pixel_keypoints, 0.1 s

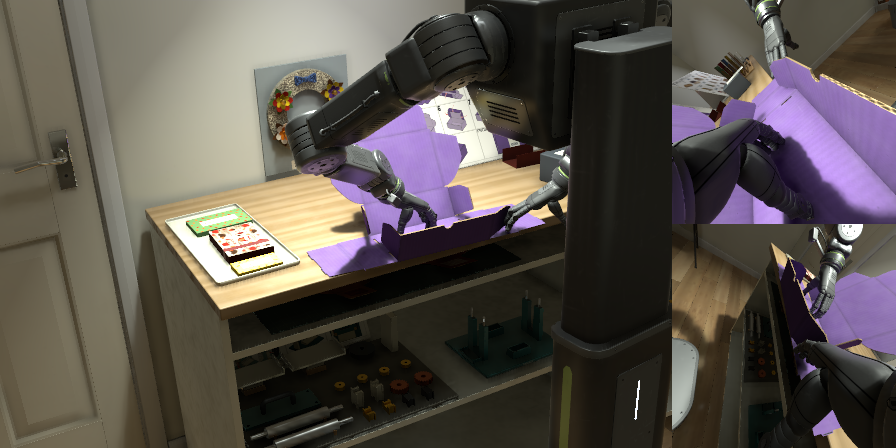R 452 18 1759, 11 91 39, -97 2 23, 81, tips 12 -31 89, 17 110 90, 3 111 91, -10 111 88, -26 105 70. L 179 26 1783, 7 91 41, -89 25 -39, 76, tips 13 5 104, 17 -83 105, 3 -84 105, -10 -84 102, -24 -83 88. Base. Camera 1597, -7 -92 -40

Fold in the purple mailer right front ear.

R680417523707482530663496517t500501501m500500501r499500500l500501499 L577444502560528500598512502t500501500i500500500m500499501r500500500 B500500500
